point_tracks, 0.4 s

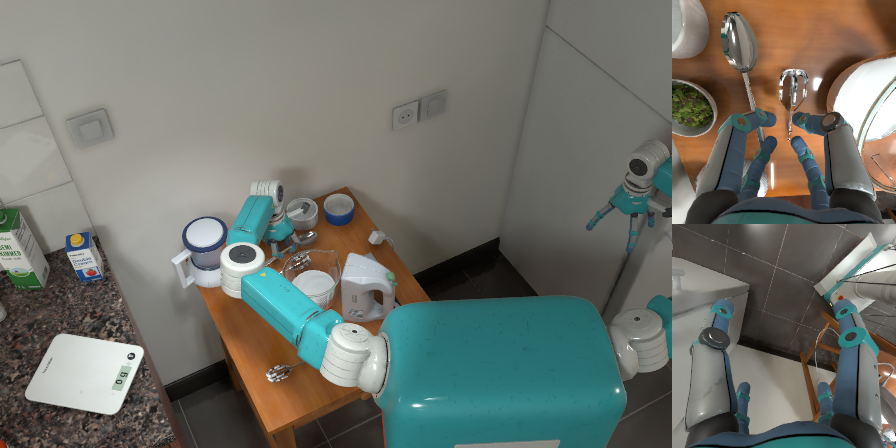R 675 2 1698, 3 66 75, -100 5 0, 126, tips 0 -73 123, 72 0 123, 0 72 123, -72 0 123. L -139 66 1912, 14 66 74, 95 12 -29, 28, tips 0 21 123, 20 0 123, 0 -20 123, -20 0 123. Base. Camera 1561, -3 -66 -75
0: (634.1, 188.7, 1.608)
1: (650.6, 222.4, 1.698)
2: (589.0, 225.3, 1.698)
3: (0.000, -0.073, 0.123)
4: (0.072, 0.000, 0.123)
5: (0.000, 0.072, 0.123)
6: (-0.072, 0.000, 0.123)
10: (273.6, 217.8, 1.824)
11: (291.2, 249.0, 1.905)
12: (274.5, 246.7, 1.919)
13: (0.000, 0.021, 0.123)
14: (0.020, 0.000, 0.123)
15: (0.000, -0.020, 0.123)
16: (-0.020, 0.000, 0.123)
base: (0.000, 0.000, 0.000)

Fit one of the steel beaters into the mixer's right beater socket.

10: (272.8, 225.9, 1.831)
11: (290.5, 257.1, 1.911)
12: (273.9, 254.5, 1.926)
14: (0.021, 0.000, 0.123)
15: (0.000, -0.021, 0.123)
16: (-0.021, 0.000, 0.123)
